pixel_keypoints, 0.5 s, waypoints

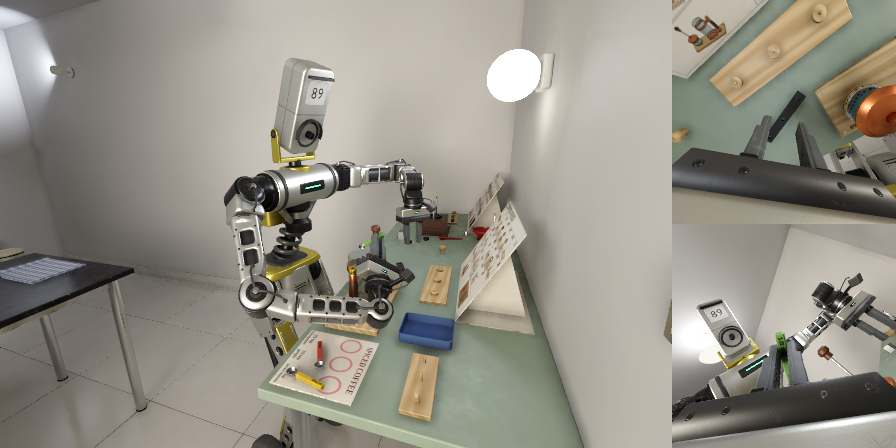R 115 44 913, 6 -81 59, 78 40 48, 11. L 274 57 1186, 5 96 26, -94 13 -31, 35. Base. Camera 1314, -5 -97 -26

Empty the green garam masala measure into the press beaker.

R541565483537514511543521504 L575474500 B500500500
